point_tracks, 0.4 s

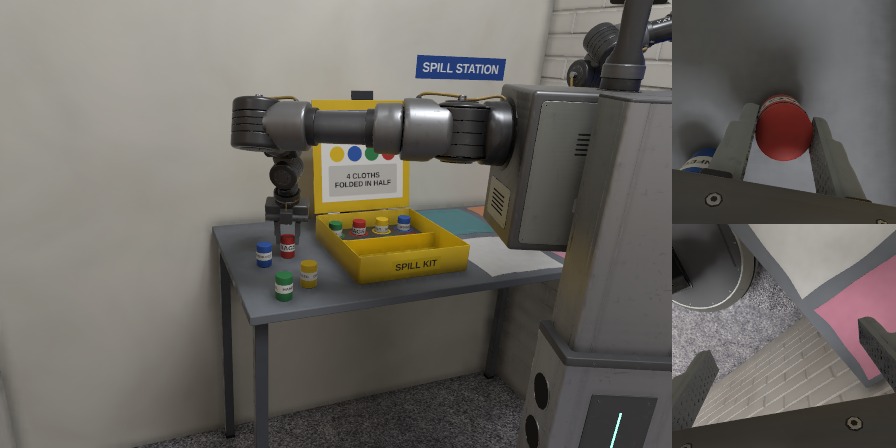R 597 -160 1259, -4 94 33, 11 -32 94, 110. L -131 41 1349, -5 83 56, 100 4 3, 39. Base. Camera 1340, 4 -94 -33
0: (580.2, 111.7, 1.220)
1: (579.8, 165.3, 1.198)
2: (562.4, 155.0, 1.321)
10: (286.3, 200.4, 1.282)
11: (297.6, 238.5, 1.350)
12: (275.7, 237.7, 1.349)
base: (0.000, 0.000, 0.000)

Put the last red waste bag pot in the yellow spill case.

0: (580.1, 111.7, 1.220)
1: (579.7, 165.4, 1.198)
2: (562.4, 155.0, 1.321)
10: (286.3, 196.6, 1.279)
11: (297.0, 235.0, 1.347)
12: (276.3, 234.2, 1.345)
